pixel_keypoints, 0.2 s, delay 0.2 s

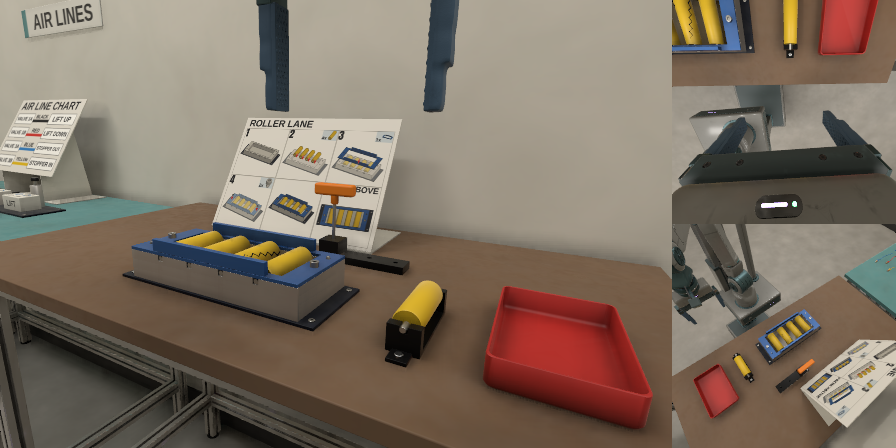R 10 -94 281, -2 97 23, 92 11 -38, 110. Base. Camera 239, 2 -97 -24

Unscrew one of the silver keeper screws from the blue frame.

R518087496 B521500501
